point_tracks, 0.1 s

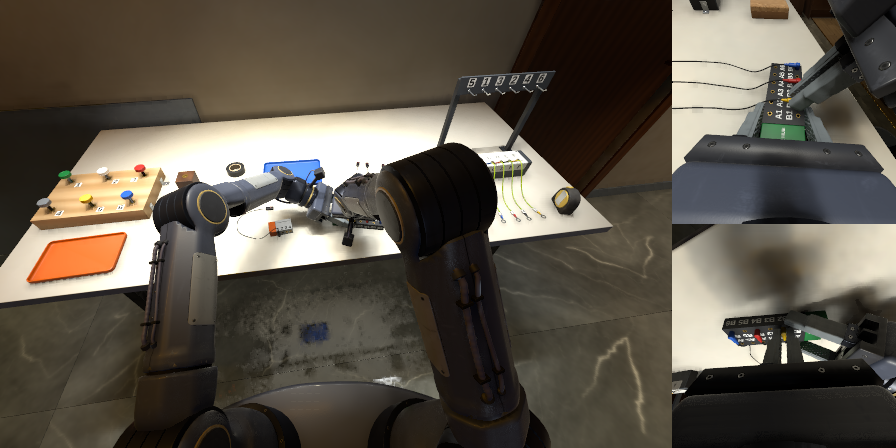R 53 -20 803, 6 18 98, -99 -9 8, 7. L 38 -23 831, 86 41 31, -12 75 -65, 55. Camera 632, 0 -65 -76
0: (353.6, 205.6, 0.685)
1: (358.1, 216.4, 0.802)
2: (348.7, 215.5, 0.804)
10: (311.8, 197.7, 0.794)
11: (346.6, 224.8, 0.807)
12: (348.9, 206.2, 0.855)

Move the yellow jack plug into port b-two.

0: (353.5, 205.5, 0.685)
1: (356.8, 216.2, 0.802)
2: (349.8, 215.6, 0.803)
10: (312.1, 199.4, 0.798)
11: (346.7, 225.3, 0.815)
12: (348.6, 209.2, 0.857)
